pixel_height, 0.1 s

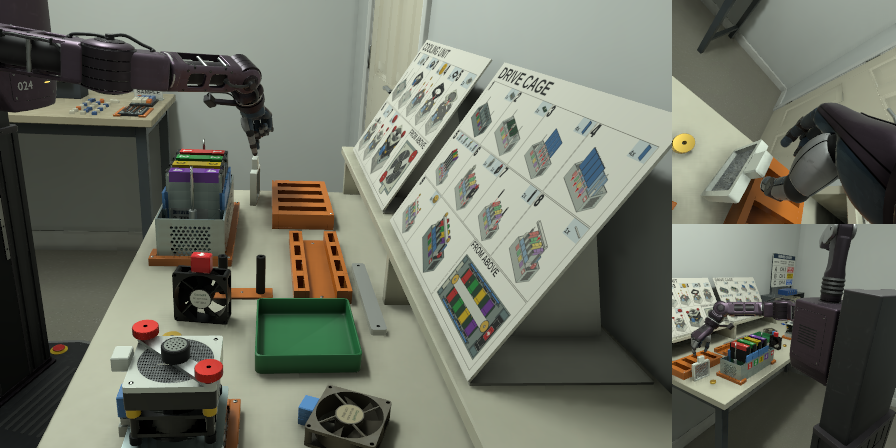R -165 330 1275, 17 98 0, -1 0 100, 25, tips 12 13 104, 12 66 105, 6 37 62, -8 34 55, -18 33 50. Base. Camera 458, 2 37 93, 100 -6 0

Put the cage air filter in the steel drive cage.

R254155110500500500498t500502500i500497500m500500500r500500500l500500500 B500500500
